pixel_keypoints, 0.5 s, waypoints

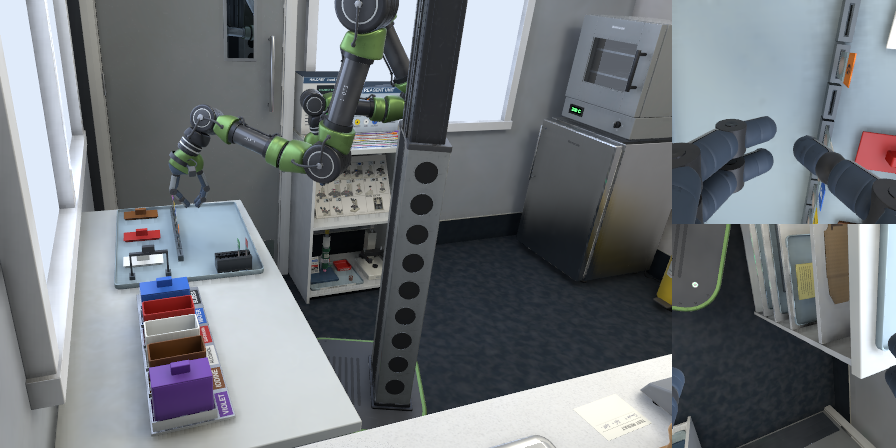R -106 -163 1780, -42 88 22, -84 -28 -46, 126, tips 0 -75 146, 12 74 147, -12 74 147. L -401 -63 1516, 2 90 45, -94 17 -30, 11, tips 0 15 145, 12 -14 147, -12 -14 146. Base. Camera 746, 7 -90 -43

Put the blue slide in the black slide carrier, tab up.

R482375500486435500447414500i500500500m500500500 L331403541330463539345460540t500500500i500500500m500500500 B500500500
